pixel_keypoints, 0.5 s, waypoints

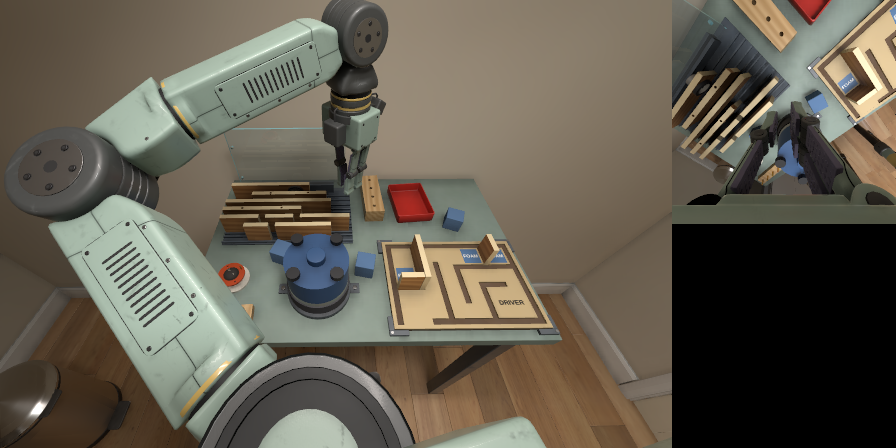R 23 -89 529, 0 67 75, 72 51 -46, 16. Base. Head -14 49. Camera 542, 0 -66 -75

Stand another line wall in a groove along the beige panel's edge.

R442349652449416632451431625 B500500500 E500500
